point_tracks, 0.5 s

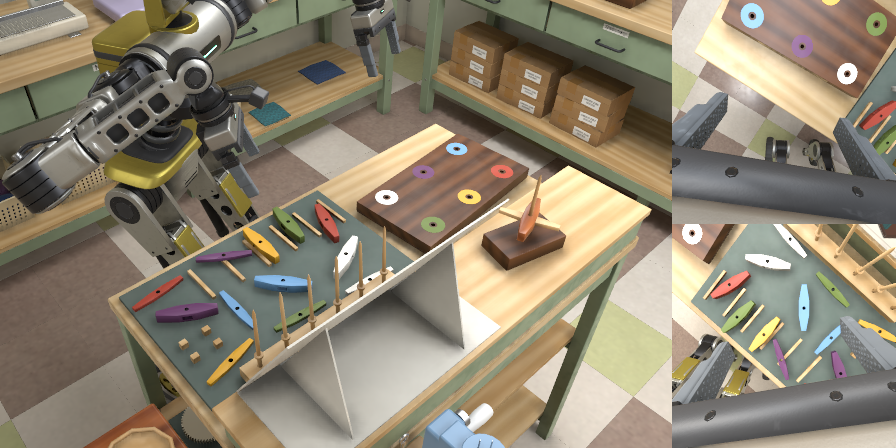R -149 -97 1137, 37 67 64, 9 67 -74, 110. L 107 -365 1437, 27 80 53, -47 59 -65, 110. Base. Camera 964, 0 -74 -67
0: (216.8, 114.6, 1.060)
1: (250.7, 146.4, 1.185)
2: (249.8, 191.0, 1.089)
10: (369.7, 5.3, 1.374)
11: (370.2, 71.2, 1.395)
12: (395.1, 46.2, 1.480)
base: (0.000, 0.000, 0.000)

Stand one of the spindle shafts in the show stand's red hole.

0: (216.8, 114.5, 1.060)
1: (250.5, 146.3, 1.185)
2: (249.7, 190.9, 1.089)
10: (369.5, 5.2, 1.374)
11: (370.0, 71.1, 1.395)
12: (394.9, 46.1, 1.480)
base: (0.017, -0.002, -0.302)
